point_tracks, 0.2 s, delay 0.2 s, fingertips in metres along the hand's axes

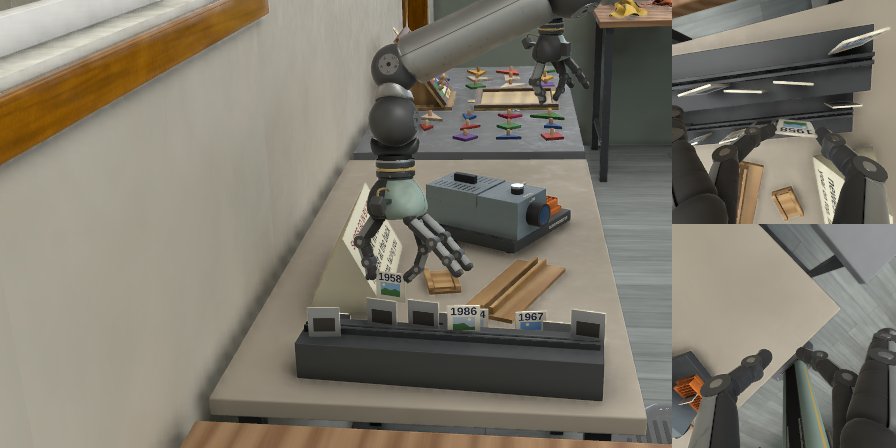R 514 -310 2285, 5 94 34, 83 -23 51, 27, tips 0 -23 145, 23 99 132, 0 21 147, -23 103 129. L 97 74 1469, 4 99 16, -89 -4 45, 44, tips 0 46 145, 23 -103 128, 0 -16 146, -23 -103 128. Base. Camera 702, -6 -94 -34
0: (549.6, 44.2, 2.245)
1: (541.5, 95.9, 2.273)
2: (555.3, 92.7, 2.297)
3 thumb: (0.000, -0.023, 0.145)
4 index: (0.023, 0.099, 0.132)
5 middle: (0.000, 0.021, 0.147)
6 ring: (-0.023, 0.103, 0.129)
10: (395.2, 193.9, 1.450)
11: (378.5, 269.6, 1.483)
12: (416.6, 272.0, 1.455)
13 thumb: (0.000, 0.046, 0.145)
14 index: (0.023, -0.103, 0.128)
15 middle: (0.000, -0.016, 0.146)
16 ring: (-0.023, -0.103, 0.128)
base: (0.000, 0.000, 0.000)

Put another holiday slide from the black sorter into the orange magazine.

0: (549.7, 44.2, 2.245)
1: (541.5, 95.9, 2.273)
2: (555.4, 92.7, 2.297)
4 index: (0.023, 0.102, 0.130)
10: (412.9, 146.5, 1.476)
11: (400.4, 222.6, 1.503)
12: (430.5, 222.9, 1.486)
13 thumb: (0.000, 0.039, 0.144)
14 index: (0.023, -0.104, 0.128)
15 middle: (0.000, -0.009, 0.144)
16 ring: (-0.023, -0.104, 0.128)
